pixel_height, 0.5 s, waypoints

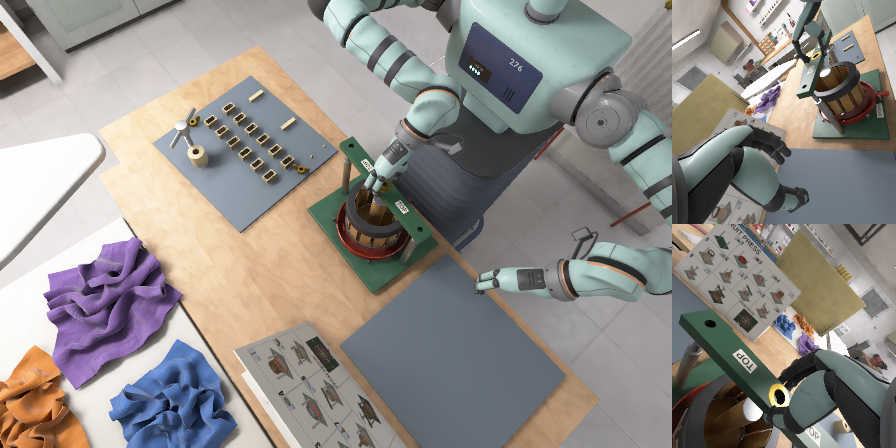R 125 726 399, 0 100 -4, -81 -2 -58, 29, tips 12 17 104, 18 59 105, 4 59 105. L 321 713 184, -1 100 2, 100 1 -4, 42, tips 13 -12 104, 20 -67 105, 5 -66 105. Base. Camera 952, 3 92 40, 100 -4 0

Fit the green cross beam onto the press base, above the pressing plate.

R383184230499500500485t506541480i499478492m501480490 L469267230523468502526t500513500i500487500m500487500 B500500500
